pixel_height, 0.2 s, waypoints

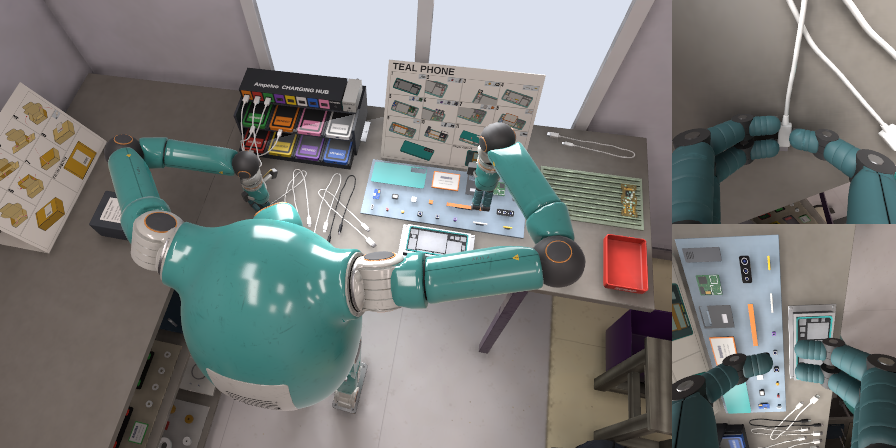R 257 1154 674, -1 100 -1, -21 -1 -98, 18, tips 0 -18 129, 12 17 130, -12 17 131. L -344 1344 773, -2 100 -3, 69 -1 -72, 7, tips 0 13 130, 12 -11 131, -12 -11 131. Base. Camera 1348, -8 88 47, 100 9 0

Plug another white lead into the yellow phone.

R479196193500500500501t500500500i500500500m500500500 L262210003500500500509t500503500i500495500m500495500 B500500500
